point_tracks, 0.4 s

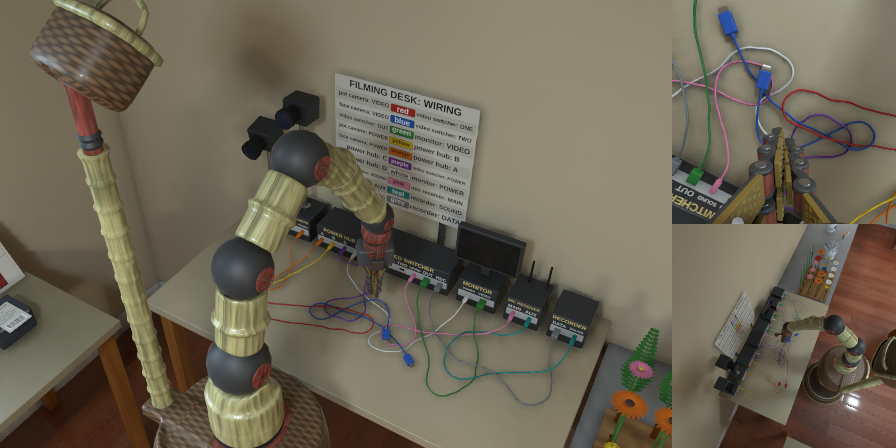R 101 174 1814, 1 69 72, -100 7 -6, 0. Base. Camera 2271, -1 -78 -63
0: (373.9, 258.2, 1.727)
1: (375.9, 286.9, 1.815)
2: (368.6, 287.4, 1.813)
base: (0.000, 0.000, 0.000)

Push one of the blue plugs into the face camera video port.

0: (376.0, 260.2, 1.725)
1: (383.9, 289.4, 1.811)
2: (364.7, 290.2, 1.810)
